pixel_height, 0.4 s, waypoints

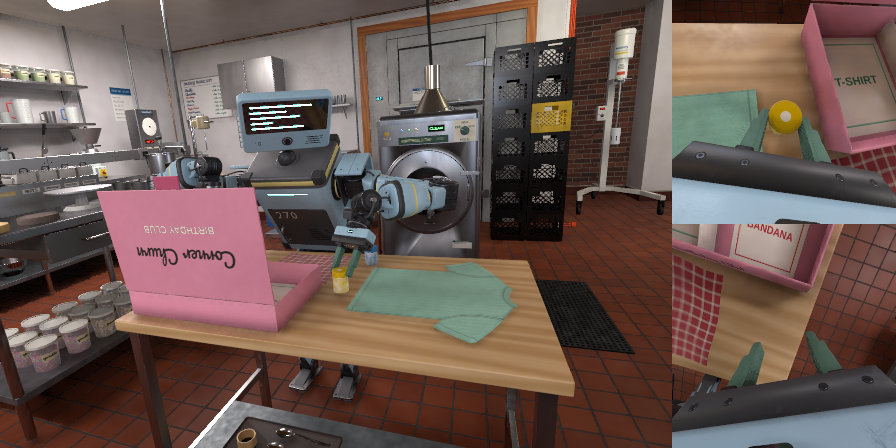R -440 284 1260, 4 98 -20, -98 0 -18, 60. L -11 362 949, -40 77 -50, -78 1 63, 41. Base. Camera 436, -2 24 97, 100 7 0

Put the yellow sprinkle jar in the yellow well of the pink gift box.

L336253121500502500491
